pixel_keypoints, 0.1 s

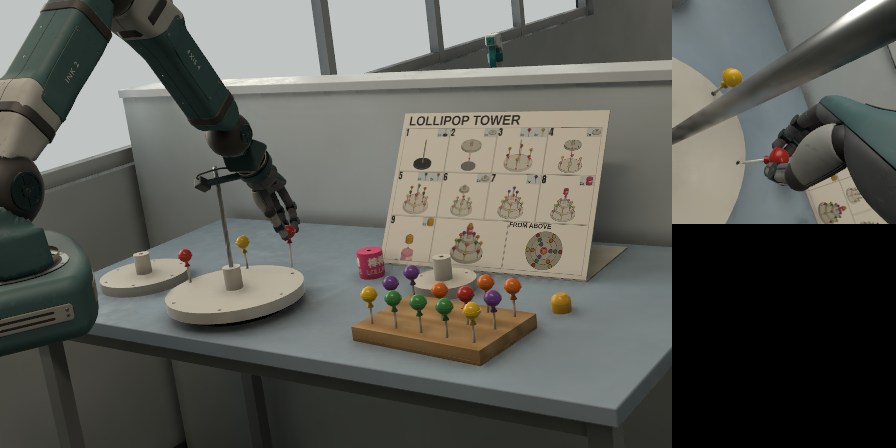R -90 11 1858, 38 90 19, 20 -28 94, 18, tips 15 30 124, 21 62 125, 4 64 125. Base. Camera 598, -13 -96 -26

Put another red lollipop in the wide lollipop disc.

R421422501448514505450509497t501508498i500495498m500498499 B500500500
